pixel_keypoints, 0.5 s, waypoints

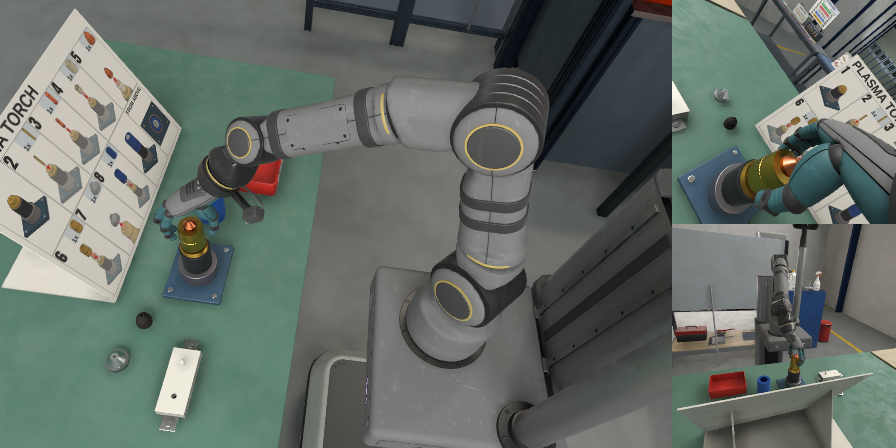R -229 11 783, -11 55 82, -98 7 -18, 48, tips 13 9 105, 18 70 105, 3 69 105. Base. Camera 815, 12 -56 -82

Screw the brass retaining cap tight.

R346438500363482517348536480t500500500i500500500m500499500 B500499499
